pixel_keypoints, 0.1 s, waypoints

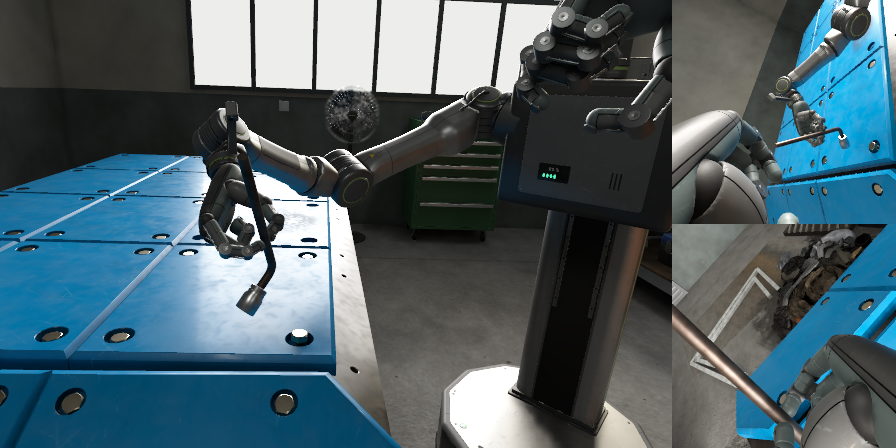R -94 33 632, 78 57 -24, -60 60 -52, 0, tips 21 43 127, 22 68 130, 8 54 75, -12 52 66, -26 50 60. L 185 -85 363, -57 81 12, 57 50 -66, 19, tips 20 -30 128, 20 -82 130, 7 -52 88, -12 -48 78, -26 -47 71. Camera 398, 4 -96 -29

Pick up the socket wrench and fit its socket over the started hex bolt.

R375476506439521471428541475t503520489i505480486m500500500r500500499l501499501 L814158502745360496698334505t500501500i500501499m500500500r500500500l501501500
